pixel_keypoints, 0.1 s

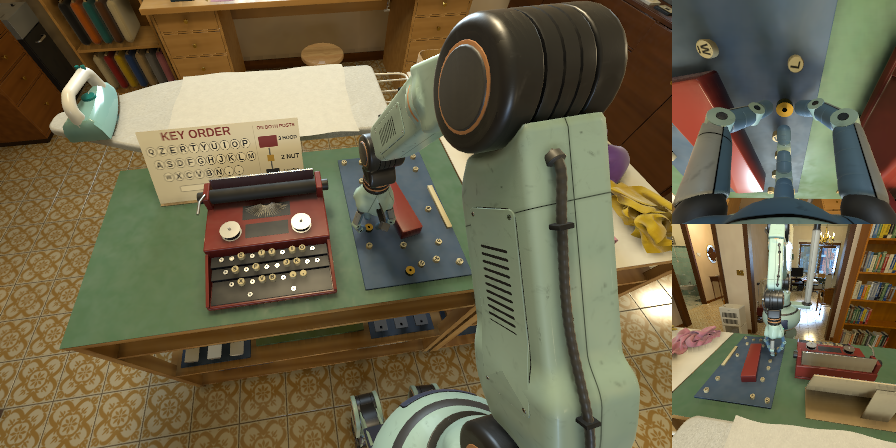R 89 -3 795, 0 56 83, -94 -28 19, 29, tips 0 -23 147, 19 12 146, -20 11 146. Base. Head -8 56. Camera 1515, 0 -56 -83

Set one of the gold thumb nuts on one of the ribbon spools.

R537458510542506508522496510t500500500i500500500m500500500 B500500500 E500499
